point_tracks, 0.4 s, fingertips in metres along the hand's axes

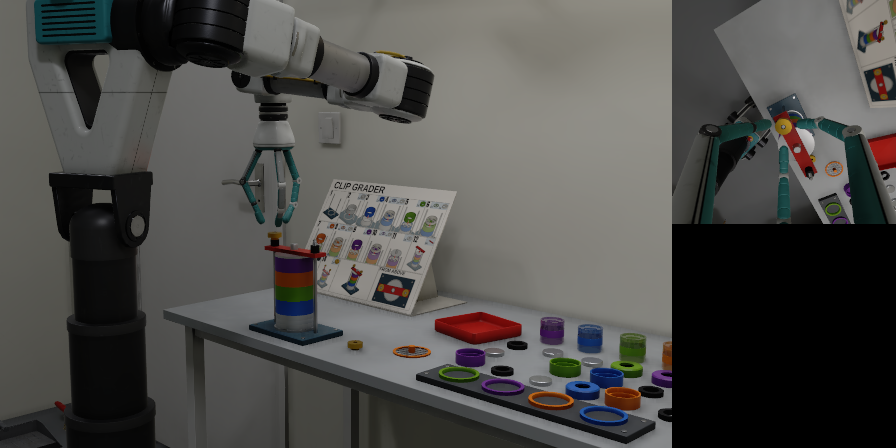R -126 -10 1826, 1 99 14, 97 3 -23, 44, tips 0 -28 199, 25 14 199, -25 14 200. Base. Camera 1283, -1 -99 -14
0: (273.2, 159.9, 1.809)
1: (259.4, 217.7, 1.833)
2: (289.1, 218.5, 1.818)
3 thumb: (0.000, -0.028, 0.199)
4 index: (0.025, 0.014, 0.199)
5 middle: (-0.025, 0.014, 0.200)
base: (0.000, 0.000, 0.000)

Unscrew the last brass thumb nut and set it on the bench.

0: (272.8, 165.1, 1.810)
1: (258.9, 222.6, 1.835)
2: (288.7, 223.5, 1.820)
4 index: (0.024, 0.015, 0.200)
5 middle: (-0.024, 0.014, 0.200)
